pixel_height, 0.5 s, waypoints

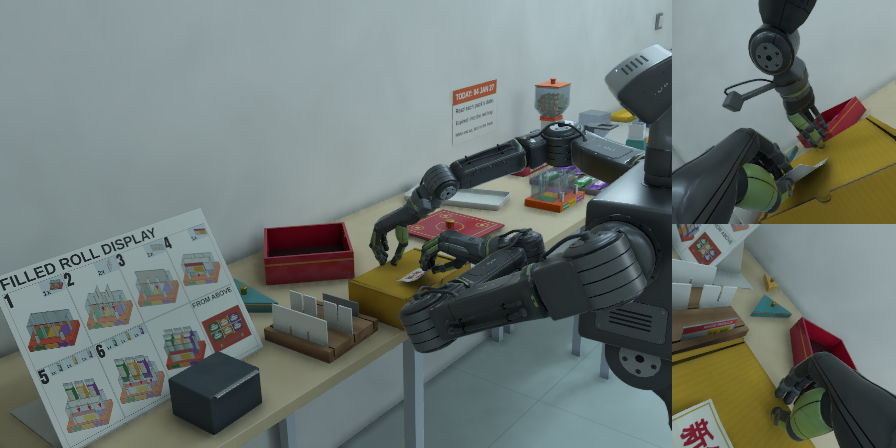R 92 649 1546, -8 100 1, -96 -8 28, 10, tips 15 35 124, 21 61 126, 4 60 125, -12 61 122, -28 63 109. L 183 622 1429, -55 76 35, 65 65 -39, 0, tips 15 -42 123, 22 -56 124, 4 -57 122, -12 -58 120, -27 -63 110. Base. Camera 740, -2 34 94, 100 5 0

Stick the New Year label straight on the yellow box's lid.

R393253100500500500501t500499500m500500500r500500500l500500500 L412272154489500484501t500499500i500500499m500501501r500500500l500500500 B500500500
